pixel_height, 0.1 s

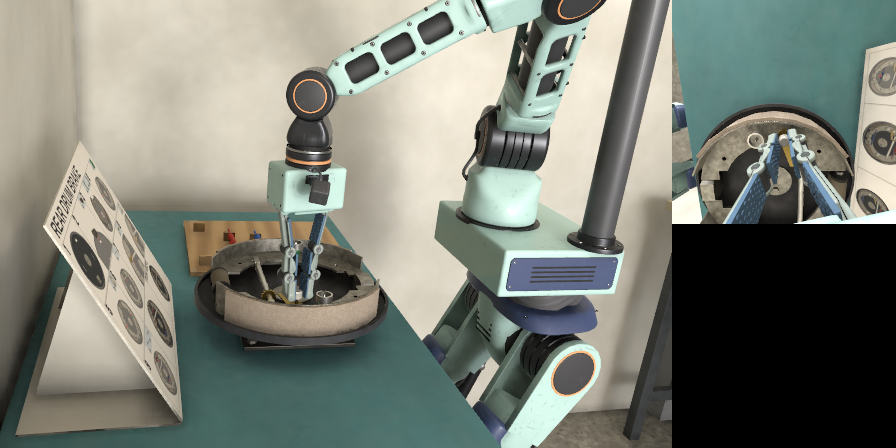R -18 402 914, 0 100 0, -87 0 -49, 15. Base. Camera 514, 3 32 95, 100 -9 0

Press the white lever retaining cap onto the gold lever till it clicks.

R297287106500500500486 B500500500
